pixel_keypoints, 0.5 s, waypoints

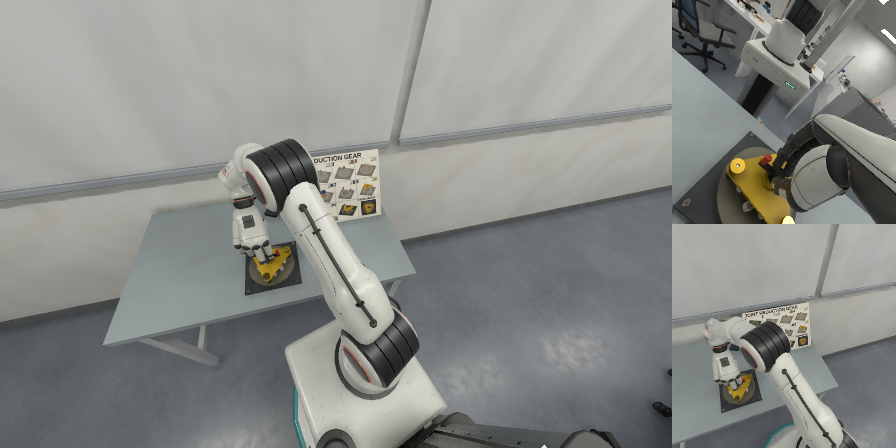R -256 109 828, 0 67 74, 33 70 -63, 9, tips 22 52 175, 34 83 178, 9 82 177, -14 61 80, -31 60 72. Camera 803, 0 -64 -77

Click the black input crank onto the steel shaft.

R422511499430540495431545504t504530488i496484494m499485493r500501499l501500500
